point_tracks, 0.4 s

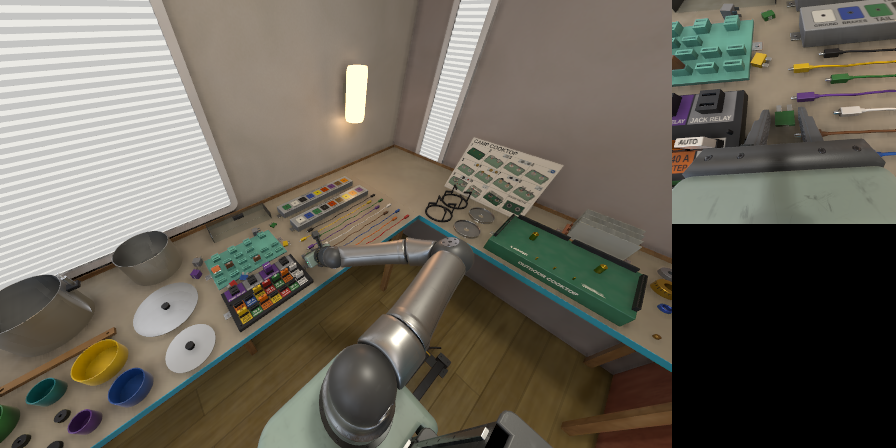R -117 129 965, -49 7 87, 77 -44 47, 40. Base. Camera 773, 0 -73 -68
0: (320.0, 254.6, 0.861)
1: (302.2, 256.5, 0.951)
2: (313.5, 249.5, 0.979)
base: (0.000, 0.000, 0.000)

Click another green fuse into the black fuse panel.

0: (320.0, 254.8, 0.862)
1: (306.0, 254.4, 0.961)
2: (309.8, 252.0, 0.971)
